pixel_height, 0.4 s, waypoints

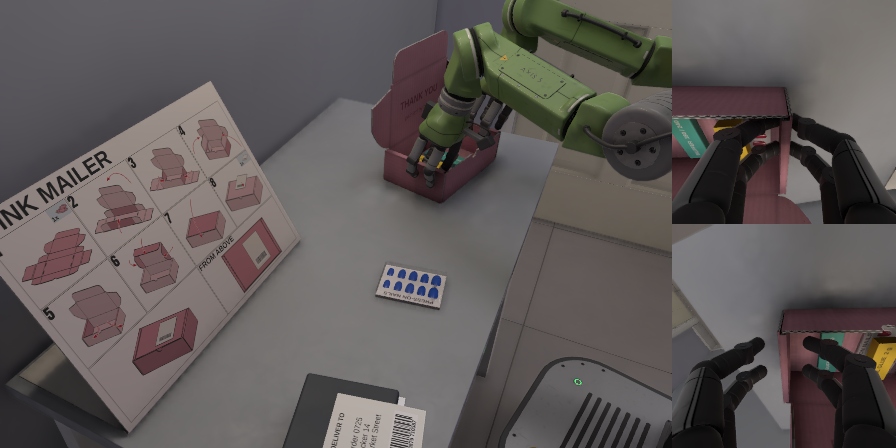R 311 541 1061, -12 97 20, -66 7 -75, 42, tips 18 -29 147, 18 29 147, -18 29 147, -18 -29 147. L 171 564 905, -21 97 10, -64 -6 -76, 3, tips 19 9 146, 18 -10 146, -18 -10 146, -18 9 145. Base. Camera 612, 0 60 80, 100 0 0

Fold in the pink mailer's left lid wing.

R481131054500500500499t500500500i500501500m500501500r500500500 L425176043499501499497t500476486i500532481m500532481r500465477 B500500500
